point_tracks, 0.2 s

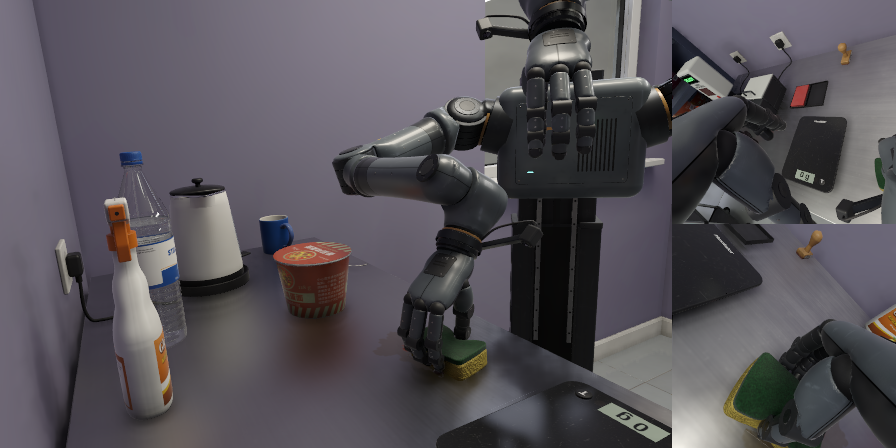R 150 176 631, 8 97 22, -75 20 -62, 44, tips 17 10 124, 26 71 125, 6 70 125, -14 66 122. L 248 -98 547, 7 97 22, 33 -22 92, 96, tips 17 13 122, 29 -106 123, 6 -107 125, -18 -107 121. Camera 339, -7 -97 -22
0: (441.3, 267.5, 0.605)
1: (457.1, 341.5, 0.651)
2: (428.9, 359.0, 0.611)
3: (0.017, 0.010, 0.124)
4: (0.026, 0.071, 0.125)
5: (0.006, 0.070, 0.125)
6: (-0.014, 0.066, 0.122)
10: (545.3, 34.6, 0.521)
11: (538.0, 138.4, 0.600)
12: (546.9, 144.2, 0.494)
13: (0.017, 0.013, 0.122)
14: (0.029, -0.106, 0.123)
15: (0.006, -0.107, 0.125)
16: (-0.018, -0.107, 0.121)

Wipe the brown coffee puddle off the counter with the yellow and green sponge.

0: (425.5, 274.1, 0.584)
1: (439.6, 352.3, 0.626)
2: (416.4, 366.5, 0.595)
3: (0.016, 0.017, 0.124)
4: (0.026, 0.069, 0.125)
5: (0.006, 0.069, 0.125)
6: (-0.014, 0.063, 0.121)
10: (545.4, 35.1, 0.520)
11: (538.0, 138.9, 0.600)
12: (546.9, 145.0, 0.493)
